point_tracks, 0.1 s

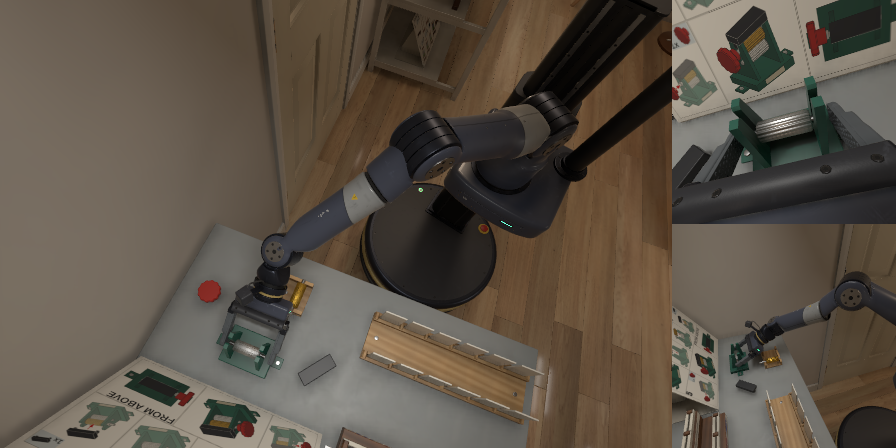R -184 260 754, -34 93 12, -93 -35 7, 98. Camera 859, 9 -41 -91
0: (265.7, 295.2, 0.739)
1: (273.3, 357.7, 0.750)
2: (221.9, 336.4, 0.758)

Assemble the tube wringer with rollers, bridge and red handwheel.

0: (267.8, 289.2, 0.733)
1: (274.9, 352.1, 0.744)
2: (223.3, 330.2, 0.753)
